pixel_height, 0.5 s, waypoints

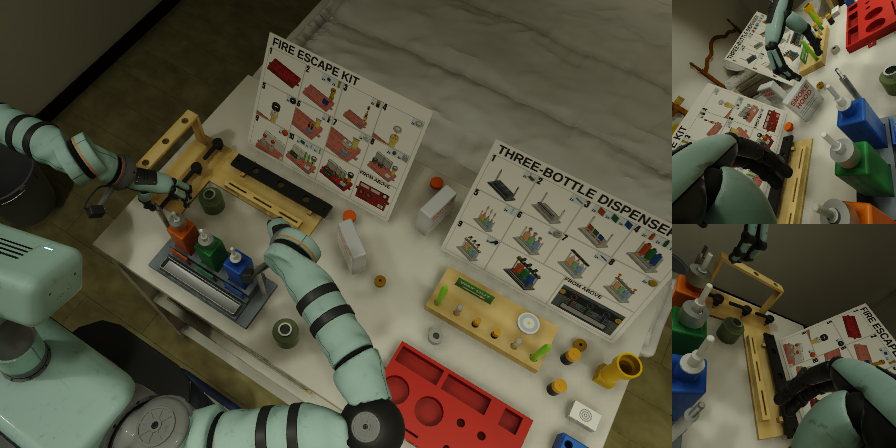R -111 990 450, -4 100 0, -22 -1 98, 46, tips 12 10 105, 20 69 106, 5 69 105. L -334 968 537, 1 100 1, -98 1 -21, 53, tips 12 -7 104, 20 -72 105, 5 -72 105. Base. Camera 1192, 0 89 45, 100 0 0

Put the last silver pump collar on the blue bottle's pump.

R370292140500500498501t500499500i500499500m500500500 L170208216500499501500t500500500i500500500m500500500 B500500500
